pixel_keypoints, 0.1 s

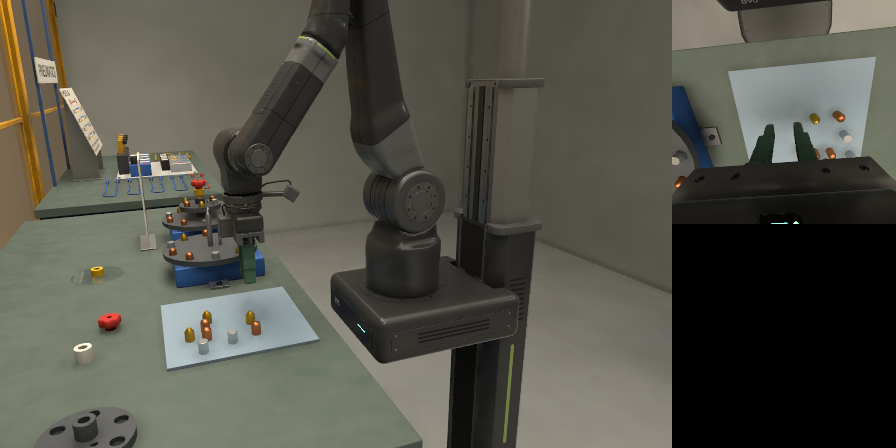R -160 90 934, 2 96 28, 34 26 -90, 25. Base. Camera 417, -2 -96 -27

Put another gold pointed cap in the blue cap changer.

R407497456409589458414603455 B500500500
